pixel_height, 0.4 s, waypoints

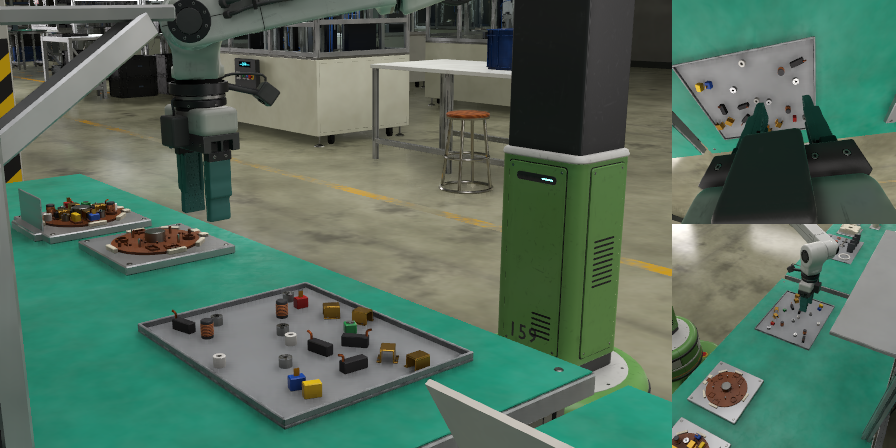R -163 238 1019, 0 100 0, -62 0 78, 51. Base. Camera 411, 0 25 97, 100 1 0

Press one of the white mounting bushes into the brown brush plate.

R216317064499500500471 B500500500
